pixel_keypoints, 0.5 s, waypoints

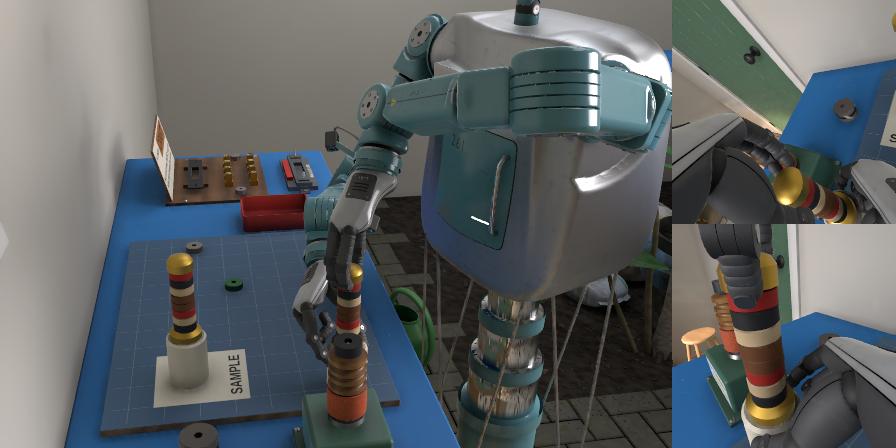R 11 181 1071, 48 86 -17, -73 28 -63, 34, tips 16 14 124, 17 79 125, 7 45 63. L 19 64 1013, -1 91 42, 36 -39 85, 43, tips 15 -18 125, 24 -76 125, 7 -76 126. Base. Camera 696, 1 -91 -42

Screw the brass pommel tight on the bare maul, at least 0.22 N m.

R468580501517681497497696506t501532492i502468492m500500500 L515447499519555495506582503t500495500i500505500m500506500 B500500500
